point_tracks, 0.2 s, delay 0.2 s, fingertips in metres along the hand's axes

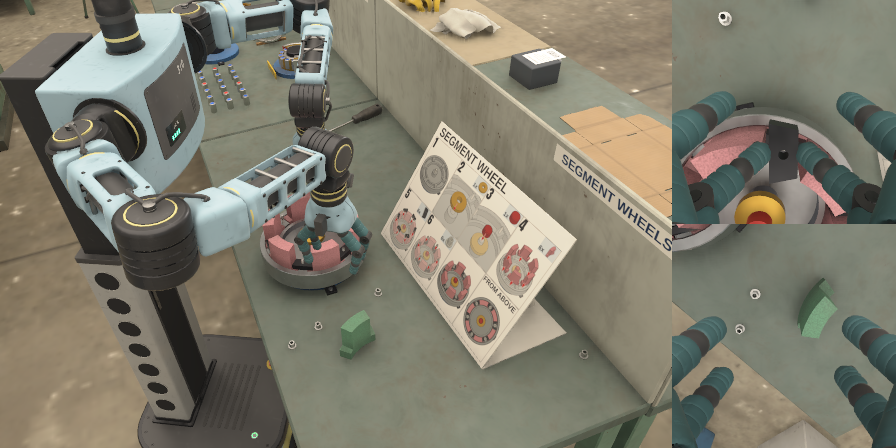R -2 56 1031, 7 75 65, 93 19 -32, 69, tips 19 -42 131, 19 43 131, -19 42 131, -19 -43 131. L -47 -120 1319, 4 56 83, 99 -13 4, 60, tips 19 39 132, 19 -37 131, -19 -16 131, -19 16 131. Base. Camera 919, -7 -75 -65
0: (329.0, 202.1, 0.952)
1: (311.1, 249.1, 1.045)
2: (357.3, 259.6, 1.016)
3 thumb: (0.019, -0.042, 0.131)
4 index: (0.019, 0.043, 0.131)
5 middle: (-0.019, 0.042, 0.131)
6 ring: (-0.019, -0.043, 0.131)
10: (310.5, 134.6, 1.220)
11: (331.8, 168.5, 1.321)
12: (297.0, 172.8, 1.318)
13 thumb: (0.019, 0.039, 0.132)
14 index: (0.019, -0.037, 0.131)
15 middle: (-0.019, -0.016, 0.131)
16 ring: (-0.019, 0.016, 0.131)
base: (0.000, 0.000, 0.000)

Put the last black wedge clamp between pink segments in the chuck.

0: (328.8, 202.3, 0.952)
1: (311.1, 249.3, 1.045)
2: (357.1, 259.8, 1.017)
3 thumb: (0.019, -0.043, 0.131)
5 middle: (-0.019, 0.043, 0.131)
10: (269.5, 145.6, 1.190)
11: (300.3, 187.4, 1.267)
12: (271.4, 177.6, 1.303)
13 thumb: (0.019, 0.040, 0.132)
15 middle: (-0.019, -0.009, 0.129)
16 ring: (-0.019, 0.009, 0.129)
